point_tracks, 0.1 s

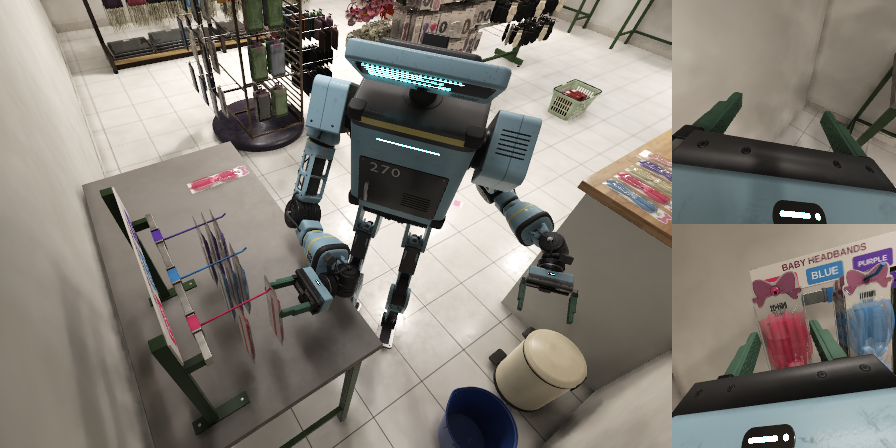R -135 175 827, -77 11 -63, -54 -65 54, 68. L 573 242 976, -37 83 -41, -90 -21 39, 110. Base. Camera 996, 5 -67 -74
0: (318.2, 286.7, 0.902)
1: (285.6, 313.2, 0.803)
2: (268.6, 284.3, 0.851)
10: (548.9, 272.3, 1.025)
11: (517.6, 304.2, 1.001)
12: (570.9, 318.6, 0.951)
base: (0.000, 0.000, 0.000)

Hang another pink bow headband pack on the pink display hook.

0: (316.1, 288.3, 0.902)
1: (283.1, 314.8, 0.804)
2: (266.6, 286.3, 0.851)
